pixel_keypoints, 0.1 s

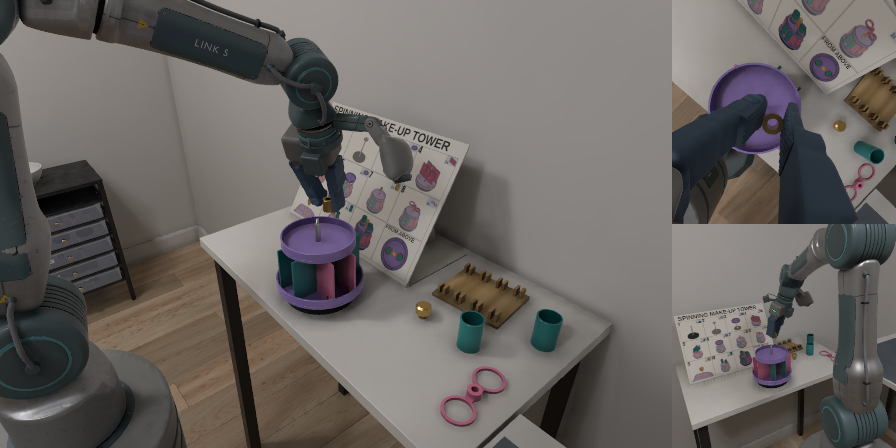R -1 -41 816, 16 66 73, 92 17 -36, 20. Base. Camera 1370, -2 -87 -49

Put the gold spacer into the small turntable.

R473382515481461509492463518 B500500500
